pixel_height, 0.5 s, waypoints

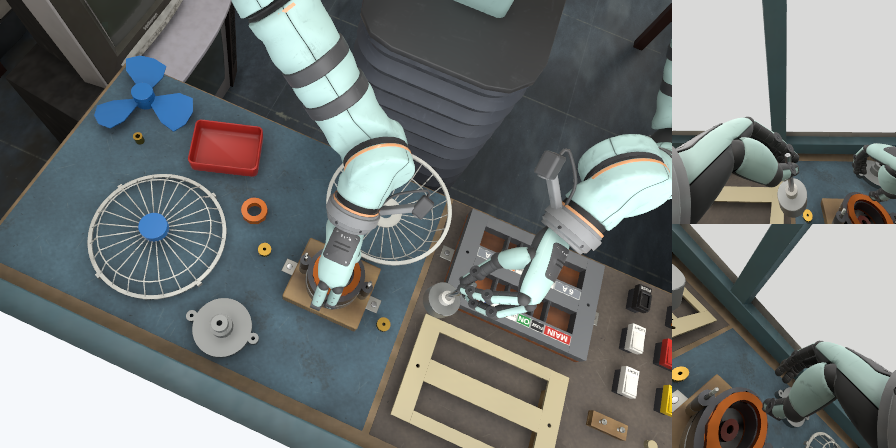R 62 620 155, -4 100 -7, -40 -8 -91, 31, tips 12 18 104, 20 61 106, 5 62 105. L 217 520 132, -69 72 2, 3 0 100, 0, tips 13 -33 104, 20 -43 105, 5 -47 105. Base. Camera 756, 10 93 37, 99 -11 0

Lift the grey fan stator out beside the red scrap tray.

R326293075500499499501t500500500i500500500m500500500 L468285238499500501500t501489496i499504499m500506497 B500500500
